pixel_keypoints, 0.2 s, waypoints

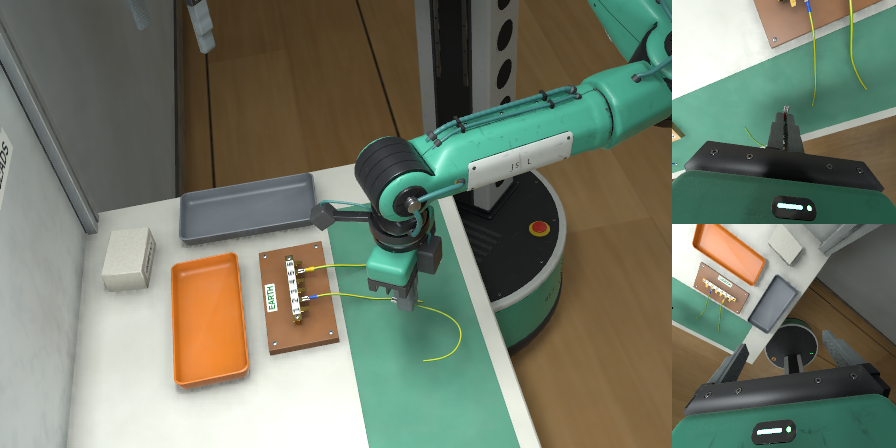R -215 -256 1099, 13 68 72, -79 -36 49, 110. L 90 94 1050, 13 69 72, 38 -70 60, 3. Camera 912, -13 -69 -72

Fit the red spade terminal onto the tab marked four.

R312112500373229500304192500 L549501515559589513556605515
